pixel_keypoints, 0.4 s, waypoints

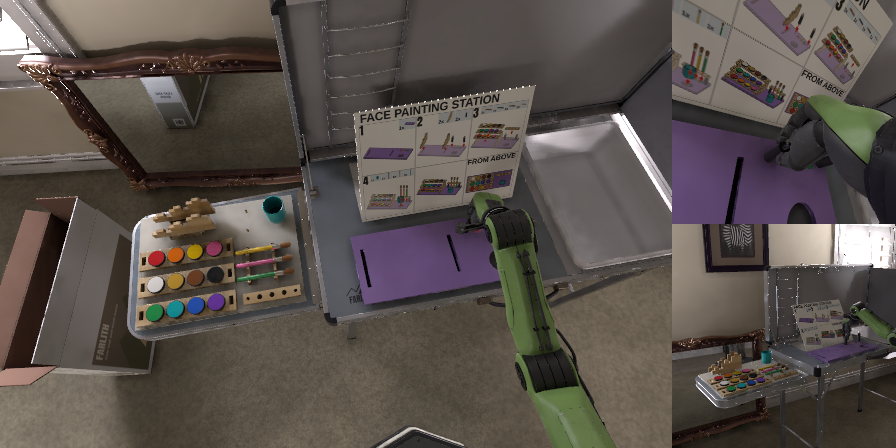R 338 -6 911, 2 41 91, 20 -89 40, 4, tips 10 32 125, 20 58 126, 7 44 69, -10 41 62. Base. Camera 1691, -2 -41 -91

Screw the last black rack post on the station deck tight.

R651462499633499501634490498t507498499i496503500m500500499r500500500 B500500500
